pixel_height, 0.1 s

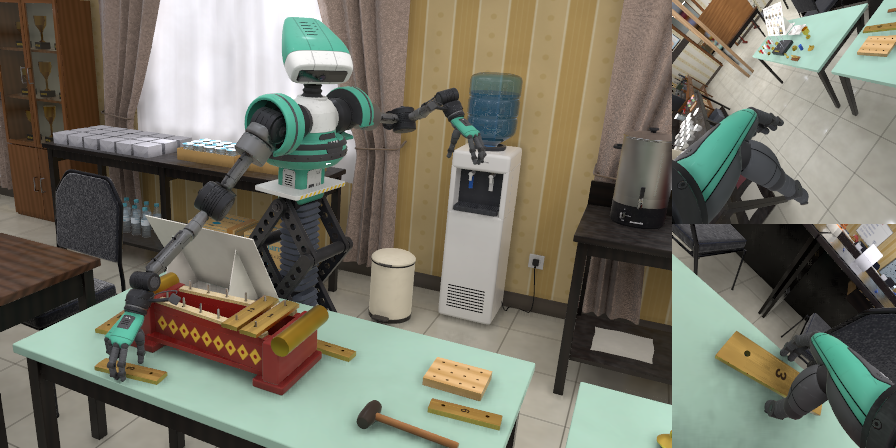R -496 851 1398, 1 100 -1, -32 0 -95, 71, tips 15 4 124, 24 89 125, 6 90 125, -10 41 66, -21 39 60. L 450 415 2092, 0 100 1, -65 -1 76, 96, tips 15 12 123, 21 -106 124, 4 -106 125, -13 -107 122, -28 -104 102. Base. Camera 867, 1 30 95, 100 -4 0

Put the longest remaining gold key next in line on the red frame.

R129367013500500500501t500500500i500500500m500500500r500500499l499500500 L462157452 B500500500
